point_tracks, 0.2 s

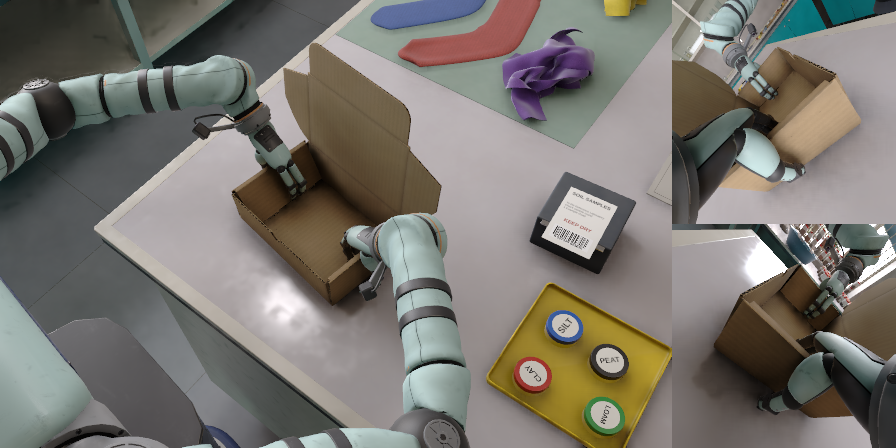R 44 68 1061, 5 57 82, -59 -65 48, 52, tips 13 4 105, 17 67 105, 4 70 105. L -96 -70 1150, 11 60 79, -73 -49 47, 44, tips 13 -15 105, 17 -71 105, 3 -72 106. Base. Camera 924, -6 -57 -82
0: (360.8, 222.9, 0.962)
1: (375.6, 279.9, 1.044)
2: (348.7, 249.7, 1.078)
3: (0.013, 0.004, 0.105)
4: (0.017, 0.067, 0.105)
5: (0.004, 0.070, 0.105)
10: (267.7, 134.9, 1.055)
11: (268.1, 174.9, 1.165)
12: (293.2, 191.8, 1.135)
13: (0.013, -0.015, 0.105)
14: (0.017, -0.071, 0.105)
15: (0.003, -0.072, 0.106)
base: (0.000, 0.000, 0.000)

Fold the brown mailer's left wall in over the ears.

0: (360.7, 224.4, 0.968)
1: (376.3, 282.2, 1.048)
2: (348.9, 251.6, 1.084)
3: (0.013, 0.004, 0.104)
4: (0.017, 0.070, 0.106)
5: (0.004, 0.071, 0.106)
10: (268.4, 136.3, 1.059)
11: (268.3, 175.7, 1.169)
12: (292.5, 192.3, 1.141)
13: (0.013, -0.018, 0.105)
